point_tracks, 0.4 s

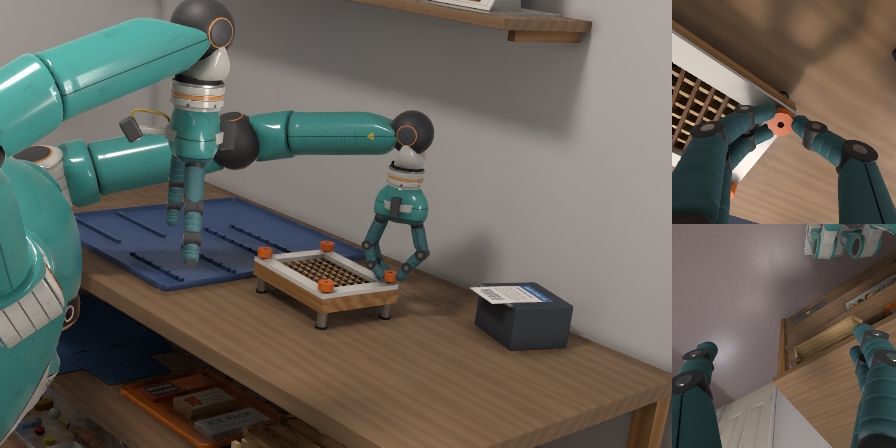R -173 9 1294, -11 96 26, -20 -28 94, 126, tips 0 -75 146, 12 74 147, -12 74 147. L 94 78 1861, -12 96 26, 92 20 -33, 14, tips 0 15 145, 12 -16 146, -12 -17 146. Base. Camera 637, 11 -96 -26
0: (193.5, 129.2, 1.262)
1: (190.3, 250.2, 1.225)
2: (181.3, 213.9, 1.363)
3: (0.000, -0.075, 0.146)
4: (0.012, 0.074, 0.147)
5: (-0.012, 0.074, 0.147)
10: (401.3, 200.3, 1.830)
11: (401.4, 272.1, 1.856)
12: (381.9, 267.6, 1.867)
13: (0.000, 0.015, 0.145)
14: (0.012, -0.016, 0.146)
15: (-0.012, -0.017, 0.146)
base: (0.000, 0.000, 0.000)

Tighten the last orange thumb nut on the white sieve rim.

0: (193.3, 129.2, 1.262)
1: (190.1, 250.3, 1.225)
2: (181.2, 213.9, 1.362)
10: (400.5, 200.0, 1.827)
11: (393.0, 271.6, 1.850)
12: (388.9, 267.6, 1.868)
13: (0.000, -0.014, 0.128)
14: (0.012, 0.007, 0.135)
15: (-0.012, 0.010, 0.135)
